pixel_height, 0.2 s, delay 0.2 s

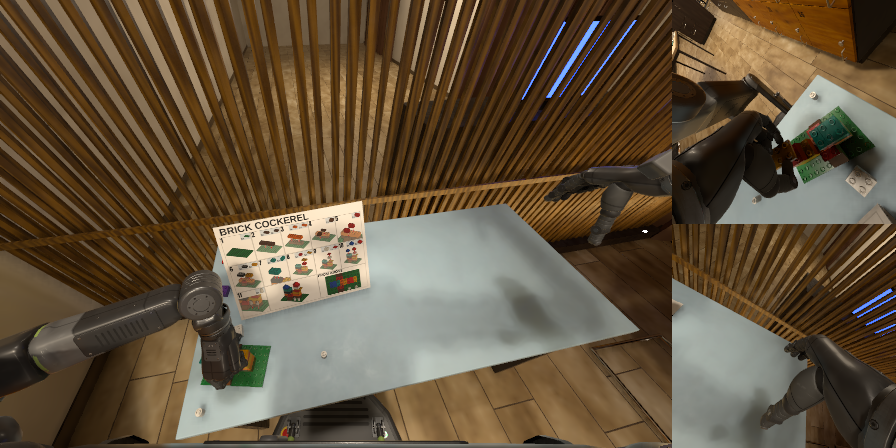R 469 312 317, 0 100 0, 0 0 100, 96, tips 15 -12 123, 21 106 124, 4 106 125, -13 107 122, -28 104 102. L -238 606 133, 14 97 22, 1 -22 97, 16, tips 17 -25 107, 17 -67 108, 6 -45 63, -10 -43 55, -22 -42 51. Base. Head 0 46. Camera 706, 0 73 69, 100 0 0

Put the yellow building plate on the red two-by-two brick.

R571215394 L237357090501502505485t500493497i501508497m500501501r500500500l501500500 B500500500 E500500
